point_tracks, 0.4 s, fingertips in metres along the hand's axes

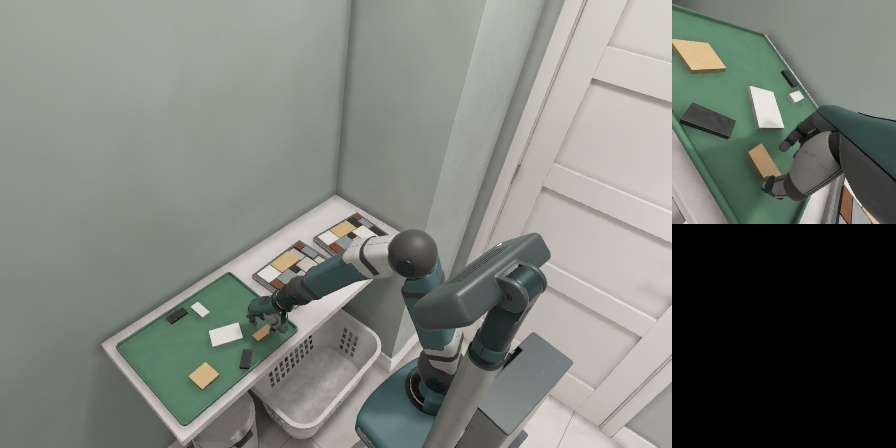R -211 295 1272, -6 74 67, -92 -31 26, 25, tips 15 19 124, 15 75 126, 7 43 74. Base. Camera 1109, 7 -75 -65
0: (259.7, 299.1, 1.191)
1: (268.8, 327.6, 1.266)
2: (255.3, 321.9, 1.277)
3 thumb: (0.015, 0.019, 0.124)
4 index: (0.015, 0.075, 0.126)
5 middle: (0.007, 0.043, 0.074)
base: (0.000, 0.000, 0.000)

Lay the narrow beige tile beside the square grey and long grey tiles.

0: (258.9, 301.1, 1.190)
1: (268.1, 329.7, 1.265)
2: (254.4, 323.9, 1.277)
